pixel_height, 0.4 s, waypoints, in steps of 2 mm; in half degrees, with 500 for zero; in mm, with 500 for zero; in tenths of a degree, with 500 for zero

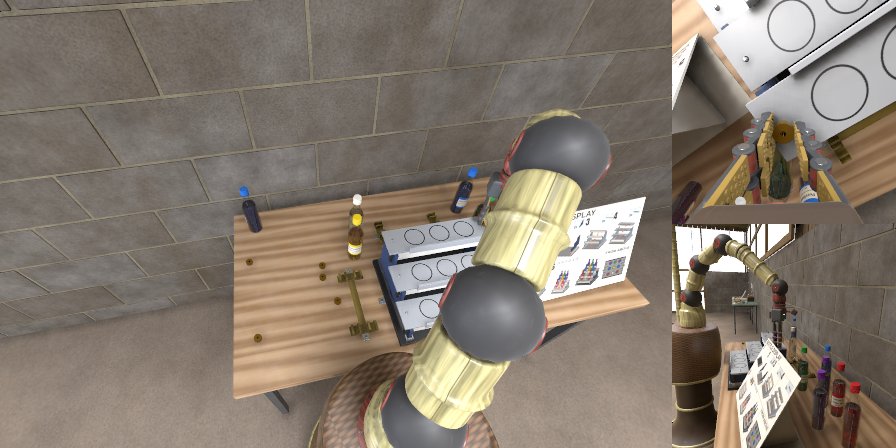R 486 754 629, 0 100 -1, -94 1 33, 22. Base. Camera 1720, 0 77 63, 100 0 0

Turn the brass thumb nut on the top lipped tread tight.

R486219484500501500512 B500501500
